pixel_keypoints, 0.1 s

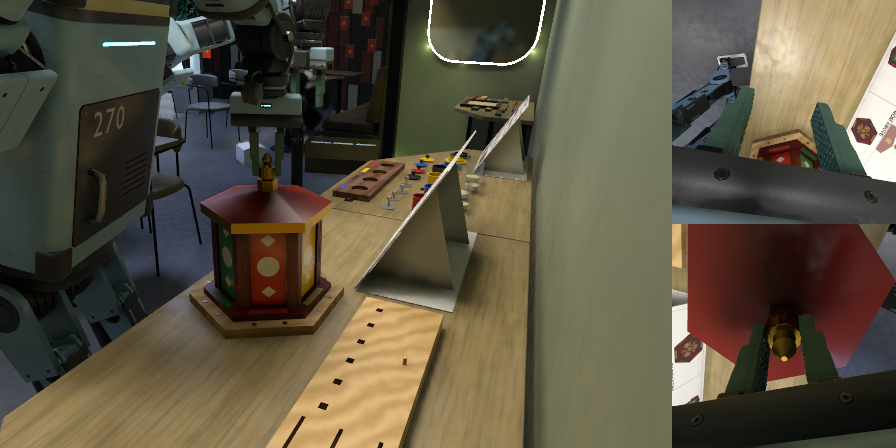R -116 -95 803, -4 93 37, -99 0 -13, 26. L -68 -295 1139, -4 93 37, 93 17 -33, 50. Base. Camera 468, 4 -93 -37

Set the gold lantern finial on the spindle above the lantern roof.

R430306500447414507414417491 L471235499 B500500500
